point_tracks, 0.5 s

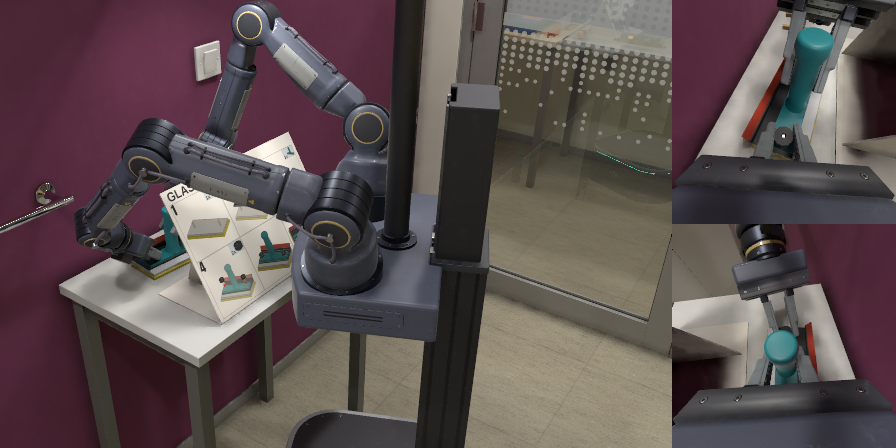R -391 8 1728, -45 88 -16, -79 -31 53, 30. L -432 67 1709, 30 28 91, 90 22 -37, 24. Base. Camera 1741, 1 -87 -49
0: (193.5, 181.9, 1.746)
1: (176.4, 229.7, 1.715)
2: (162.1, 223.0, 1.741)
10: (120.1, 238.2, 1.599)
11: (157.1, 253.9, 1.701)
12: (141.7, 249.5, 1.717)
base: (0.000, 0.000, 0.000)

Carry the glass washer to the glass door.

0: (193.4, 183.2, 1.749)
1: (172.5, 229.1, 1.725)
2: (166.8, 226.5, 1.736)
10: (120.1, 238.3, 1.600)
11: (159.9, 254.8, 1.698)
12: (139.3, 248.9, 1.720)
